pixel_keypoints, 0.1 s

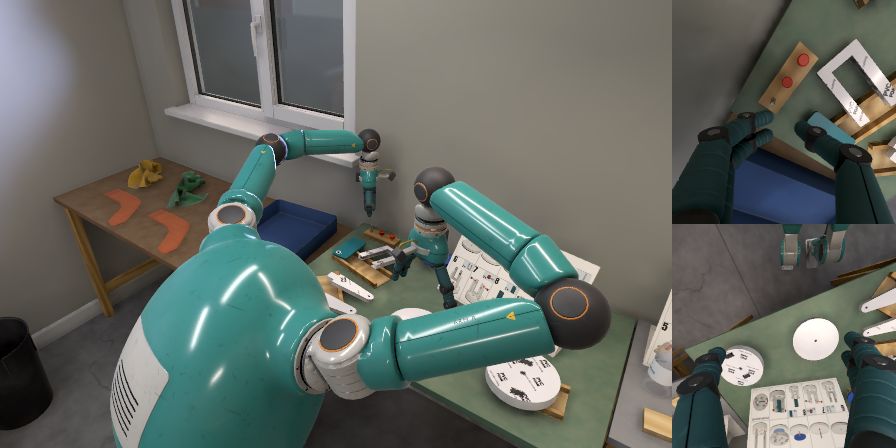R 177 135 920, 2 85 52, -56 -42 71, 126, tips 0 -75 146, 12 74 147, -12 74 147. L 110 -49 1489, 5 87 50, -8 50 -86, 23, tips 0 20 145, 12 -20 147, -12 -20 147. Base. Camera 855, -2 -85 -52

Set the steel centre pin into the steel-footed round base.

R591524500 L533428511532483509533472514t500500500i500500500m500500500
